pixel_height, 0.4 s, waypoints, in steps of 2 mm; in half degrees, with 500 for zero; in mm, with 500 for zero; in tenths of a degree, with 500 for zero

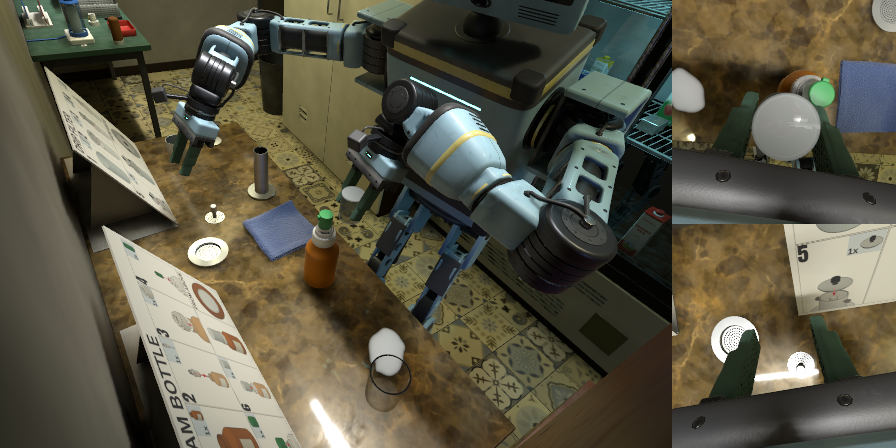R -292 517 721, -37 88 -29, -61 0 79, 45. L 76 461 557, -36 91 -19, -46 0 89, 44. Base. Camera 1524, 7 67 74, 99 -11 0

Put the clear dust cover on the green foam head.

R180163503 L326200526500500500490 B500500500
